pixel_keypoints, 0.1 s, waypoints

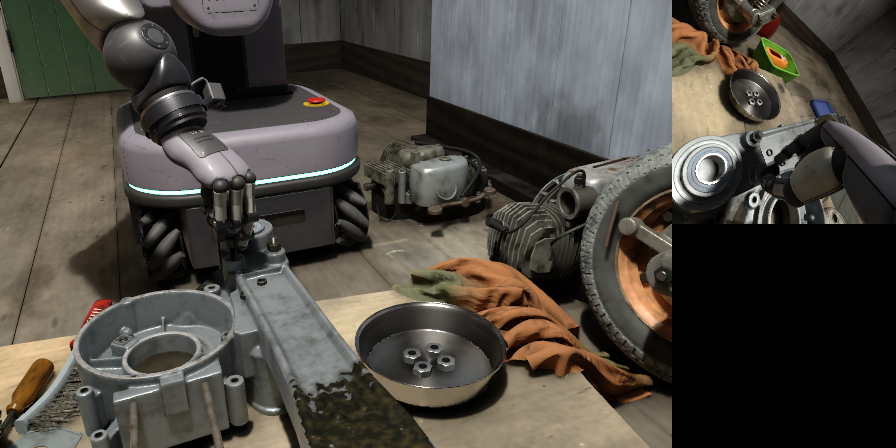R -106 12 608, 4 92 39, 76 23 -61, 9, tips 12 24 104, 13 53 105, 6 37 54, -8 35 49. Camera 465, -4 -92 -39

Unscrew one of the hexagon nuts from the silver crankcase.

R381345501394510504395524497t500501500i500502500m500499506r500499504
